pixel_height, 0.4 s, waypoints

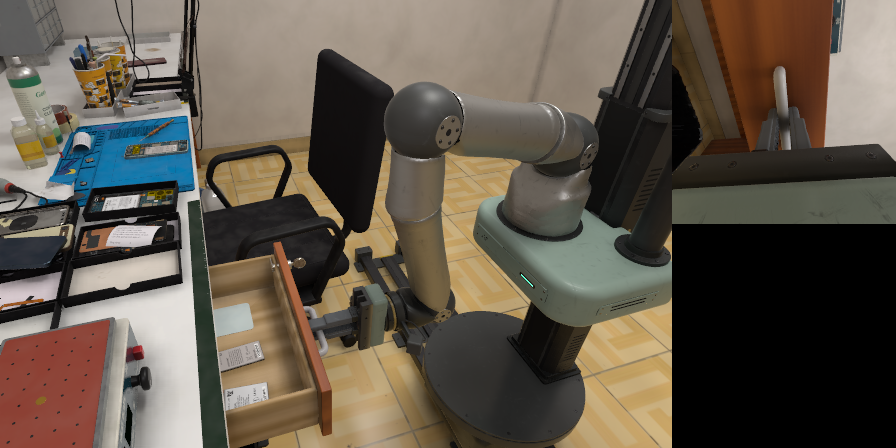R -33 576 510, -95 0 -30, 0 -100 0, 12. Camera 614, 0 57 82, 100 0 0

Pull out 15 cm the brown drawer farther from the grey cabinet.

R315329036500500499532
